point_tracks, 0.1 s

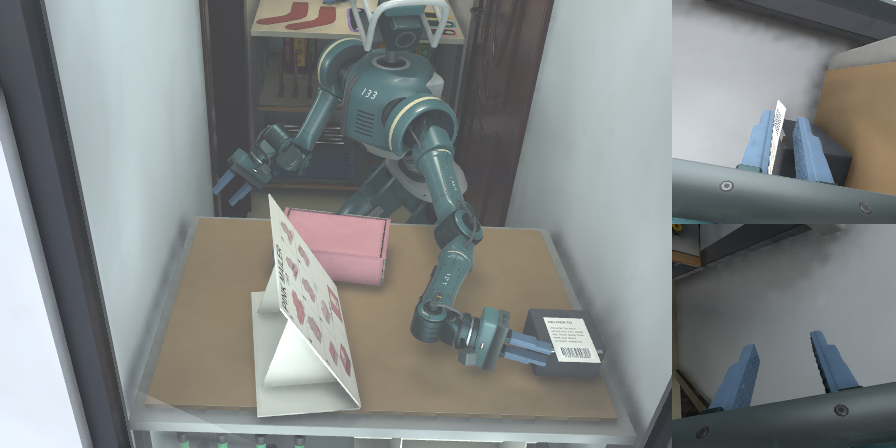R -292 -76 1810, -69 70 15, -61 -46 -65, 50. L 370 233 1233, 96 26 -14, -13 80 58, 20. Base. Camera 1769, 4 -82 -57
0: (255.1, 161.5, 1.792)
1: (233.7, 200.5, 1.833)
2: (214.8, 187.5, 1.787)
10: (475.1, 334.1, 1.250)
11: (537.5, 360.3, 1.245)
12: (544.2, 344.9, 1.221)
base: (0.000, 0.000, 0.000)

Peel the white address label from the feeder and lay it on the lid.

0: (255.1, 161.6, 1.792)
1: (233.7, 200.6, 1.833)
2: (214.7, 187.6, 1.787)
10: (486.6, 336.7, 1.246)
11: (549.2, 363.1, 1.241)
12: (556.2, 347.8, 1.217)
